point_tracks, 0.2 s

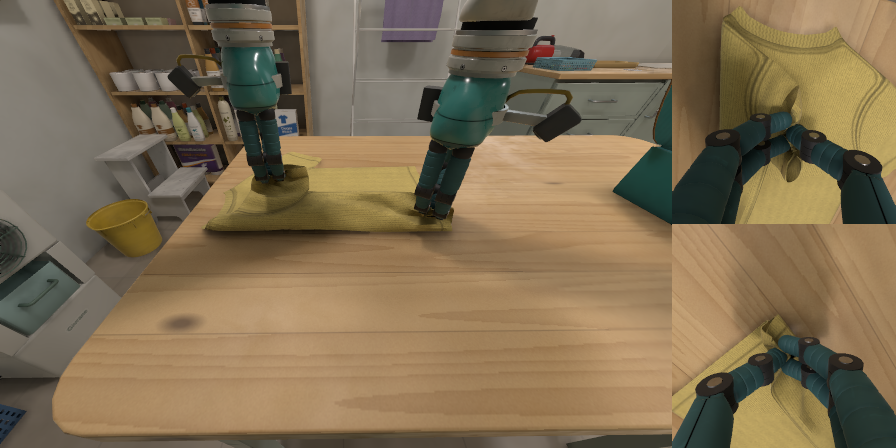R 132 -26 298, 1 76 66, -56 55 -62, 0, tips 0 -6 145, 12 3 147, -12 5 146. L -95 -76 330, -1 76 65, -18 -64 75, 0, tips 0 11 144, 12 -1 146, -12 -1 145. Base. Head 0 40. Camera 209, 0 -77 -64
0: (468.2, 104.2, 0.220)
1: (436.1, 199.9, 0.305)
2: (431.7, 207.3, 0.292)
3: (0.000, -0.006, 0.145)
4: (0.012, 0.003, 0.147)
5: (-0.012, 0.005, 0.146)
10: (251.1, 74.4, 0.252)
11: (270.7, 168.4, 0.337)
12: (270.1, 174.7, 0.322)
13: (0.000, 0.011, 0.144)
14: (0.012, -0.001, 0.146)
15: (-0.012, -0.001, 0.145)
base: (0.000, 0.000, 0.000)
head: (0.000, 0.698)

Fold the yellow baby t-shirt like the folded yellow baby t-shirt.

0: (465.2, 107.3, 0.223)
1: (435.0, 201.5, 0.307)
2: (429.4, 208.4, 0.296)
3: (0.000, 0.014, 0.134)
4: (0.012, -0.015, 0.138)
5: (-0.012, -0.012, 0.138)
10: (255.0, 86.5, 0.264)
11: (272.8, 174.2, 0.350)
12: (272.7, 180.7, 0.335)
13: (0.000, -0.007, 0.135)
14: (0.012, 0.014, 0.138)
15: (-0.012, 0.012, 0.138)
